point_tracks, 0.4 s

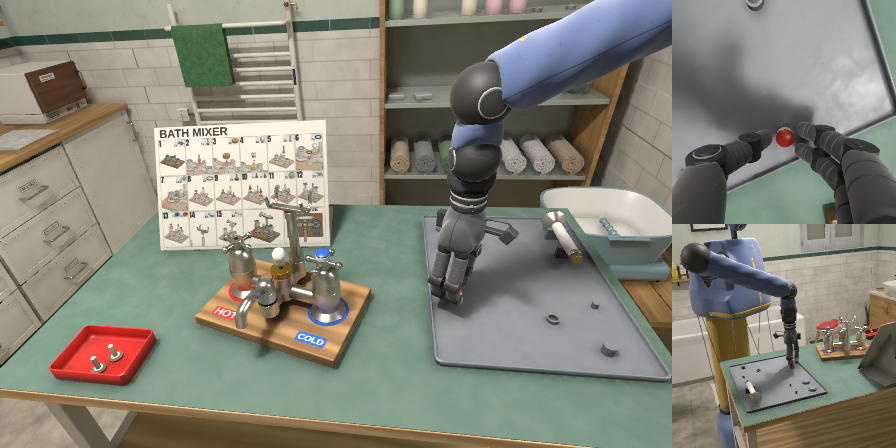R 231 117 748, 6 84 54, -63 45 -63, 30, tips 0 -27 177, 15 26 178, -15 26 178. Base. Camera 552, -6 -84 -54
0: (462.4, 232.4, 0.683)
1: (460.5, 276.9, 0.764)
2: (449.3, 291.3, 0.732)
3: (0.000, -0.027, 0.177)
4: (0.015, 0.026, 0.178)
5: (-0.015, 0.026, 0.178)
base: (0.000, 0.000, 0.000)

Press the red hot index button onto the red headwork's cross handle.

0: (462.4, 233.7, 0.684)
1: (459.5, 279.2, 0.762)
2: (450.3, 291.0, 0.736)
3: (0.000, -0.021, 0.177)
4: (0.015, 0.017, 0.178)
5: (-0.015, 0.020, 0.178)
